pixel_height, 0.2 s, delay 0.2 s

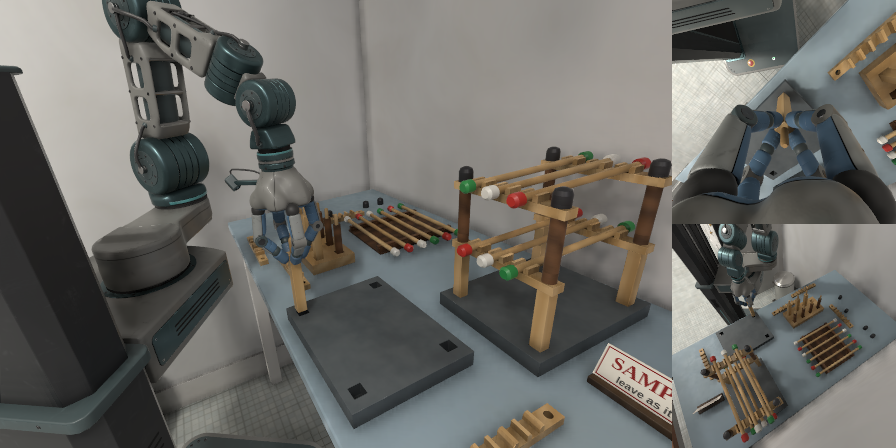R -107 271 559, 1 100 0, 90 -1 44, 13, tips 0 -15 157, 16 0 157, 0 17 157, -16 0 157. Base. Camera 431, -4 37 93, 100 10 0

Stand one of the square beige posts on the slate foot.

R293265132501500499487t500520488i469500479m500468478r531500479 B500500500
